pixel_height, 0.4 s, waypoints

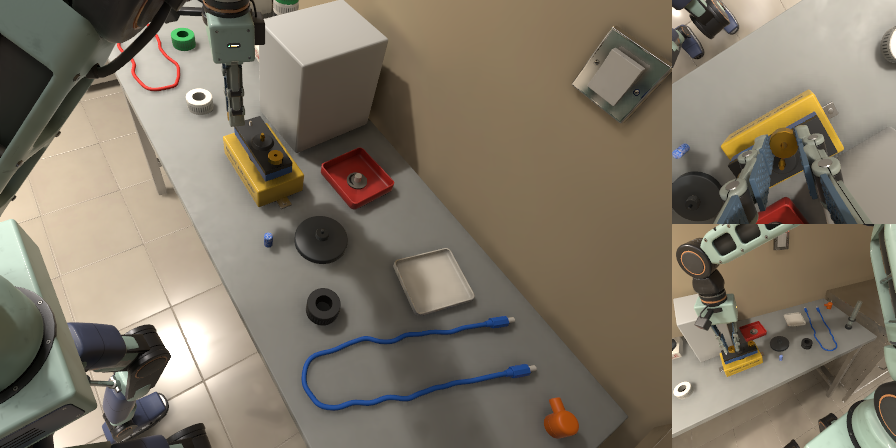R -108 515 578, 0 100 -1, -29 1 96, 25. Base. Camera 675, 11 82 56, 99 -14 0

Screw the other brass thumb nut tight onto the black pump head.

R249101141501416499491 B500500500
